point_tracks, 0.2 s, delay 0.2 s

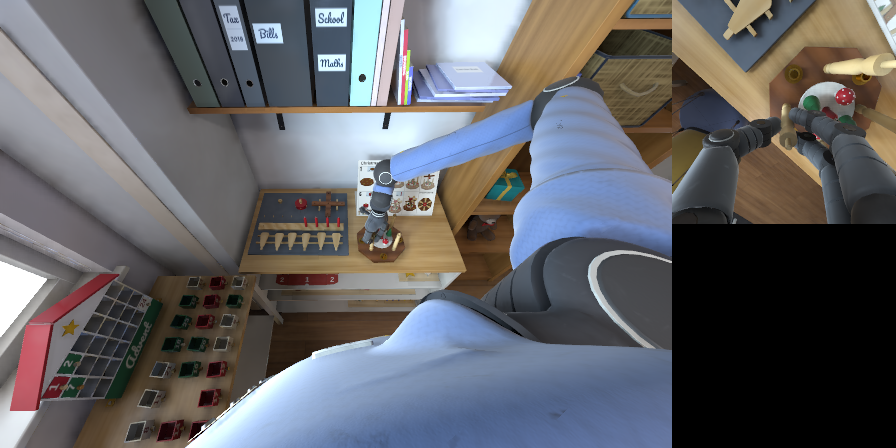R 166 66 1010, 1 61 79, 71 -56 42, 3, tips 0 -14 176, 15 16 178, -15 8 177. Base. Head -23 53. Camera 980, 0 -60 -80
0: (375.3, 221.2, 0.915)
1: (370.1, 239.1, 1.006)
2: (373.4, 236.0, 1.015)
3: (0.000, -0.014, 0.176)
4: (0.015, 0.016, 0.178)
5: (-0.015, 0.008, 0.177)
base: (0.000, 0.000, 0.000)
head: (-0.403, 0.926)

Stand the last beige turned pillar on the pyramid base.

0: (375.6, 222.3, 0.919)
1: (370.6, 239.8, 1.010)
2: (373.5, 237.2, 1.018)
3: (0.000, -0.009, 0.174)
4: (0.015, 0.006, 0.174)
head: (-0.401, 0.925)
